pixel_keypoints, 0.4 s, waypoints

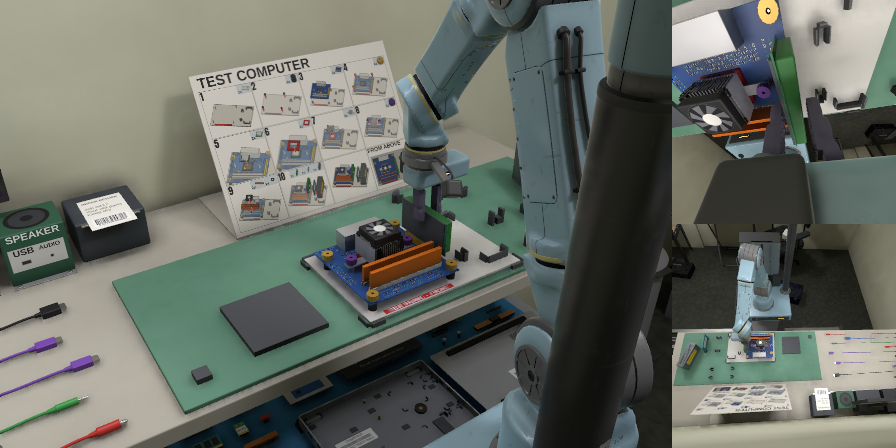R 139 -19 1071, 2 87 50, 85 -28 44, 23. Base. Camera 625, -2 -86 -50

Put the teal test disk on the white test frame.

R610343499597452500614443497 B500500500
